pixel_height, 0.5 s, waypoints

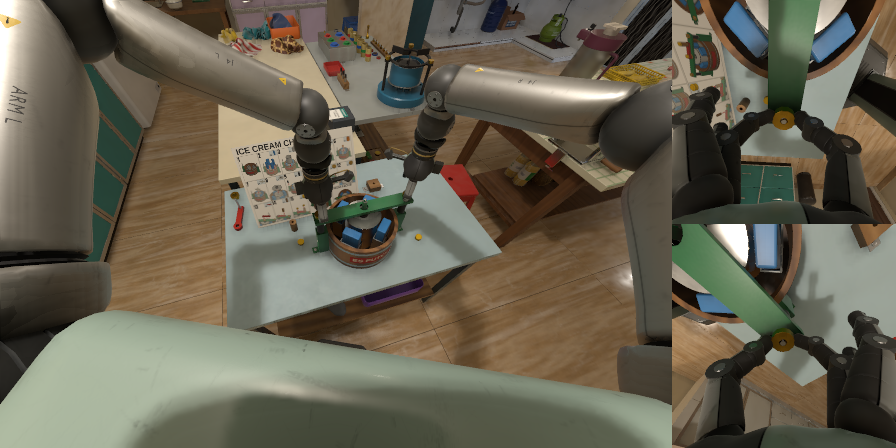R 220 519 466, 0 100 0, 37 0 93, 20, tips 0 -21 144, 23 77 145, 0 17 146, -23 80 144. L -46 518 387, 0 100 0, 28 0 -96, 20, tips 0 20 144, 23 -77 145, 0 -18 146, -23 -77 145. Base. Camera 735, 0 83 56, 100 0 0

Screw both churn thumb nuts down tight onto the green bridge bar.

R407192217500495500502t500499500i500500500m500501500r500499501 L319212218500494500502t500501500i500500500m500499500r500499500 B500500500
